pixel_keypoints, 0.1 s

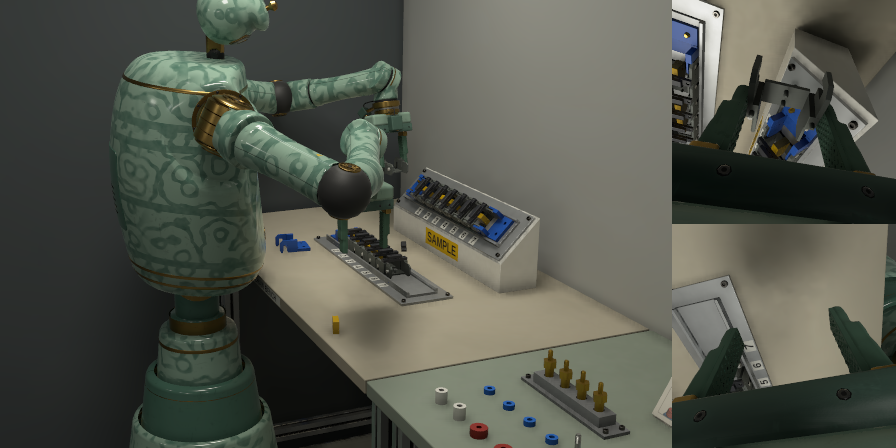R 56 40 1995, 1 96 28, -93 11 -35, 76. L 143 -157 2509, 11 99 7, 88 -13 46, 57. Base. Camera 727, 0 -96 -28

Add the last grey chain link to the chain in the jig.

R526442500 L547342476564413475540416477 B500500500
